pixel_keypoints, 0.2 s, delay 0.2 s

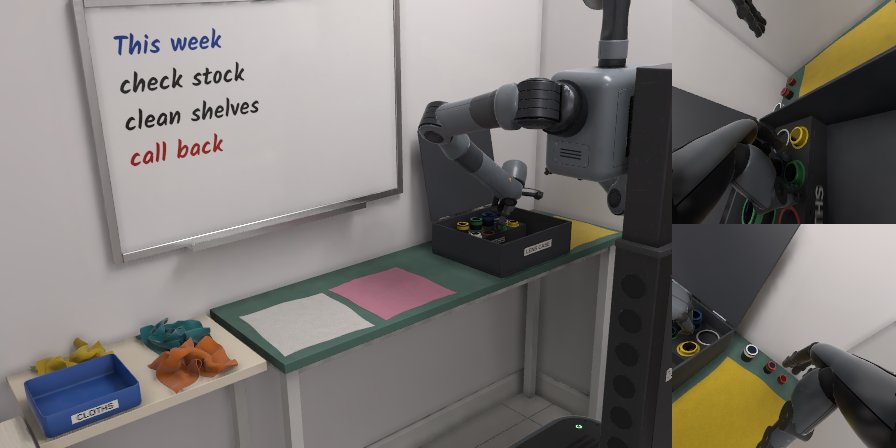R 743 -165 2184, 5 95 30, -58 -22 78, 96, tips 17 -13 122, 29 106 123, 6 107 125, -18 107 121. L 519 -4 2120, -20 89 41, -25 36 -90, 20, tips 17 -21 124, 26 -71 125, 6 -44 74, -13 -40 66. Base. Camera 740, -5 -95 -30

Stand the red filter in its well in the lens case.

R728369500 L674444500662500498662492502t500500500i500501500m500500501r500500500 B500500500
